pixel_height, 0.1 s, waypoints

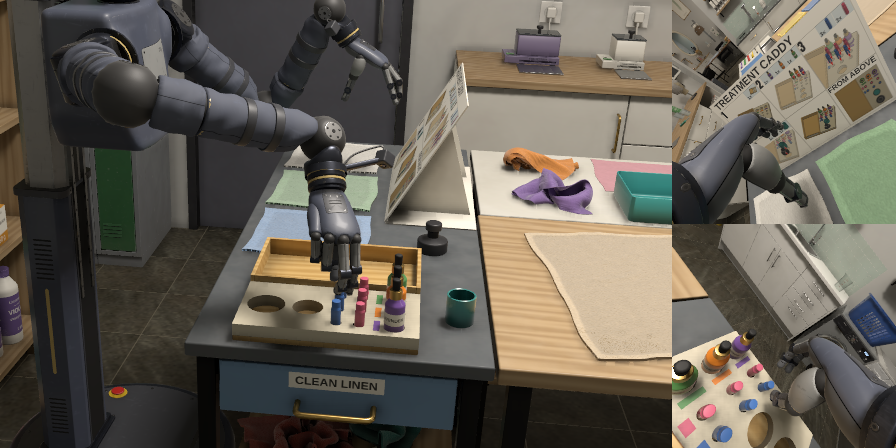R 27 585 1208, -4 100 -5, 27 -4 -96, 35, tips 15 22 124, 24 72 126, 6 72 125, -10 40 66, -21 39 60. L 99 489 1978, 0 100 0, -99 0 11, 96, tips 15 12 123, 21 -106 124, 4 -106 125, -12 -107 122, -28 -104 102. Base. Camera 689, 1 38 93, 100 -4 0

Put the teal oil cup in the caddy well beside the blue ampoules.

R344257139500500500533t500483500i500517500m500517500r500500500l500500500 L370097200 B500500500
